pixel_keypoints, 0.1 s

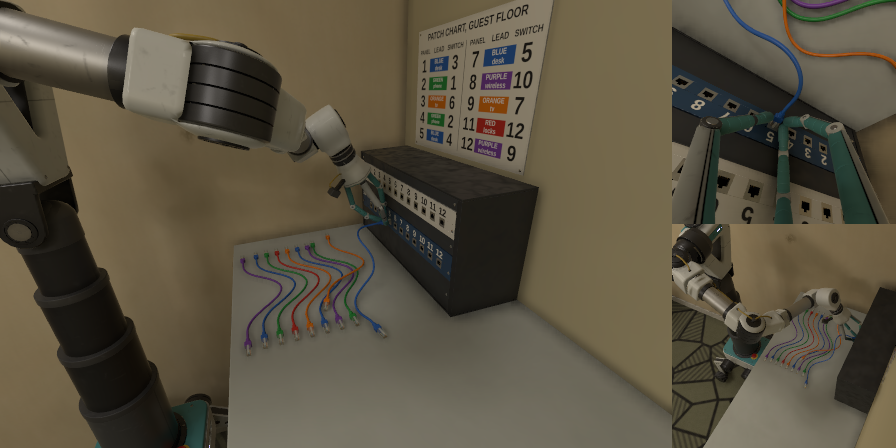R 123 -17 864, 50 68 54, -32 -44 84, 11, tips 0 -24 199, 5 2 200, -5 2 201. Base. Camera 1262, -6 -92 -40

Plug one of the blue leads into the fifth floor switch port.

R521441499541495501538492490t500504500i497499499m503499499 B500500500
